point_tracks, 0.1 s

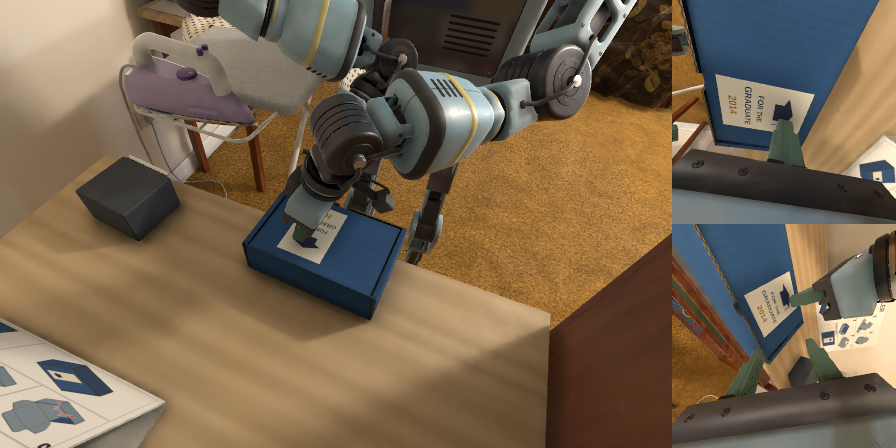R -27 -97 629, -57 82 8, -26 -8 -96, 60. L -55 13 588, -32 56 77, -41 65 -64, 0. Base. Camera 565, 4 -63 -78
0: (359.2, 106.7, 0.619)
1: (325.5, 171.2, 0.667)
2: (311.5, 160.3, 0.591)
10: (322.2, 183.0, 0.496)
11: (297.4, 235.5, 0.581)
12: (303.3, 227.2, 0.594)
base: (0.000, 0.000, 0.000)

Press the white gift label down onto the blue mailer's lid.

0: (343.3, 80.2, 0.606)
1: (314.8, 147.9, 0.667)
2: (296.9, 139.2, 0.591)
10: (331.2, 175.8, 0.518)
11: (306.1, 227.2, 0.604)
12: (311.7, 219.4, 0.617)
